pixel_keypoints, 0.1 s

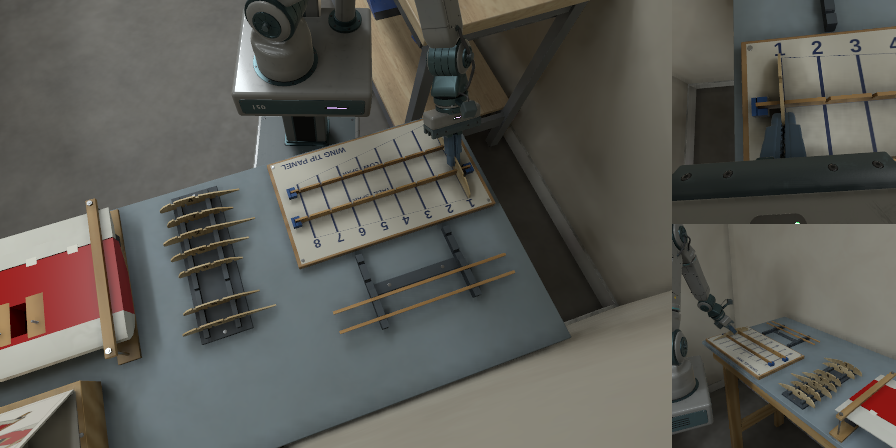R 265 -145 935, 20 81 55, -95 30 -11, 2. Base. Camera 853, -1 -37 -93

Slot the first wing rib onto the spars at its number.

R613327502619401501612405502 B500500500
